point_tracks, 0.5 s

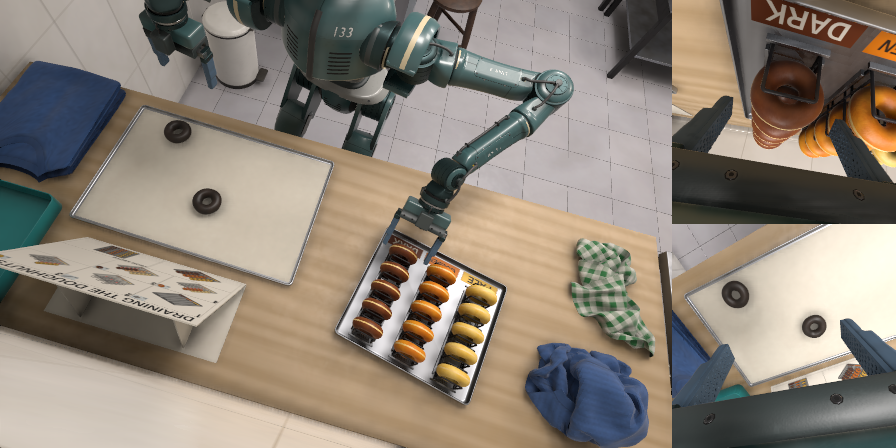R -312 -323 810, -9 41 91, 89 45 -11, 110. L 176 62 954, -38 84 39, 89 45 -10, 100. Base. Camera 1738, 9 -41 -91
0: (169.4, 18.1, 0.701)
1: (160.6, 56.7, 0.818)
2: (212.9, 81.6, 0.803)
10: (429.1, 206.6, 0.908)
11: (428.1, 259.4, 0.948)
12: (384.1, 237.1, 0.960)
base: (0.000, 0.000, 0.000)

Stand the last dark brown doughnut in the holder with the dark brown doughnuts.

0: (169.4, 18.0, 0.701)
1: (160.6, 56.7, 0.818)
2: (212.8, 81.5, 0.803)
10: (458.0, 201.2, 0.796)
11: (448.5, 251.8, 0.875)
12: (402.6, 237.2, 0.827)
